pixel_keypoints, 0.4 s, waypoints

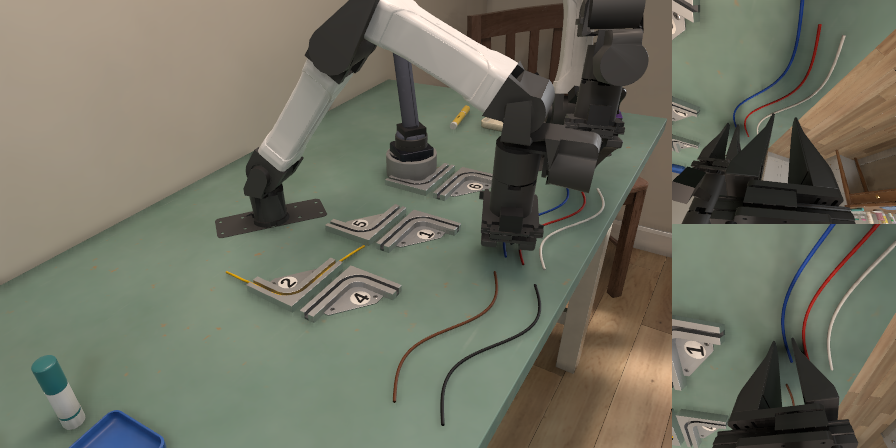R 263 20 821, 9 78 62, 96 9 -26, 20. L 398 -87 857, -5 95 32, 94 15 -29, 25. Camera 491, -8 -84 -53

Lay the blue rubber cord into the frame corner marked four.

R674425503653519503679523503
